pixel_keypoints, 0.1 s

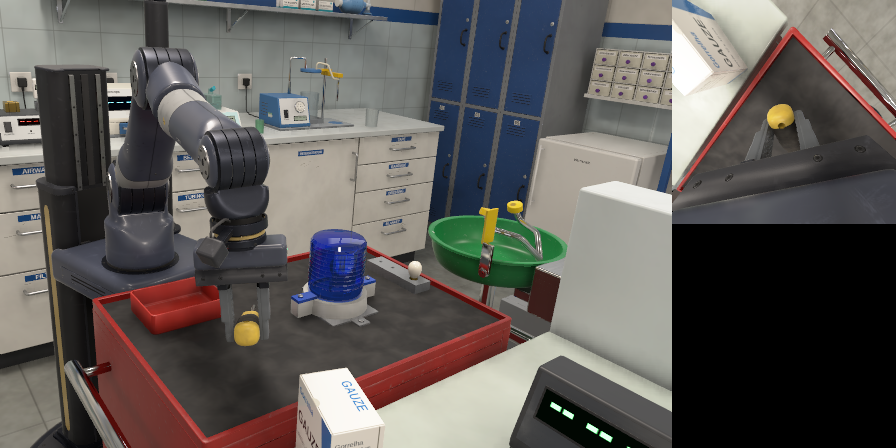R -114 136 746, 3 96 29, -100 5 -8, 32. Camera 1358, 7 -94 -33

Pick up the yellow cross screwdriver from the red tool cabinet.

R414457551429595507393593509
